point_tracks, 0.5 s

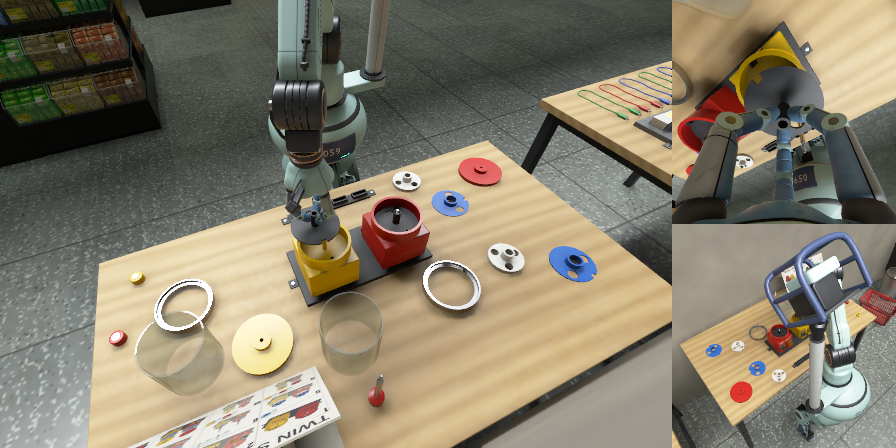R -47 -19 691, 3 65 76, -72 -51 47, 11, tips 0 -14 146, 11 7 145, -12 7 145. Base. Camera 718, -3 -65 -76
0: (307.5, 170.4, 0.600)
1: (318.1, 217.8, 0.684)
2: (308.0, 210.4, 0.699)
3: (0.000, -0.014, 0.146)
4: (0.011, 0.007, 0.145)
5: (-0.012, 0.007, 0.145)
base: (0.000, 0.000, 0.000)

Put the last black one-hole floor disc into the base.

0: (317.1, 179.2, 0.604)
1: (324.7, 224.0, 0.690)
2: (318.5, 219.0, 0.700)
3: (0.000, 0.000, 0.138)
4: (-0.004, -0.005, 0.135)
5: (0.004, -0.005, 0.134)
